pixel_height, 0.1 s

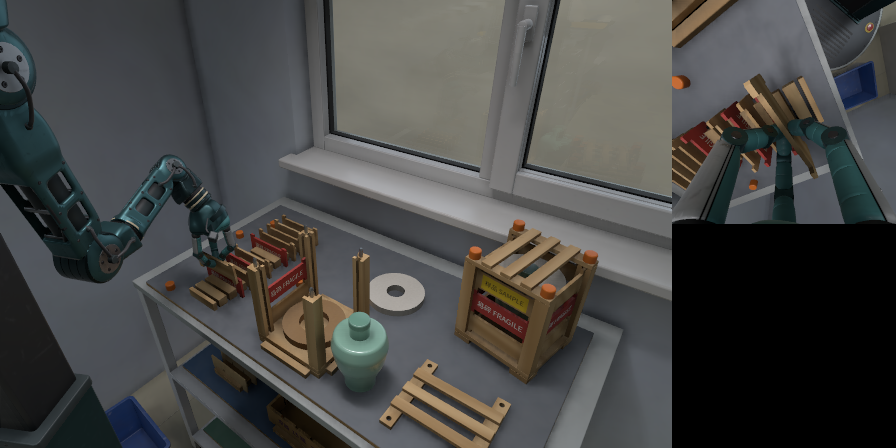R -318 648 886, 0 100 -1, -99 0 15, 1, tips 0 -7 149, 11 7 152, -6 3 149. Base. Camera 775, -2 53 85, 100 4 0

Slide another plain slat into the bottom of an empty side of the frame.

R226247167499499499513t500515490i472484478m522487483
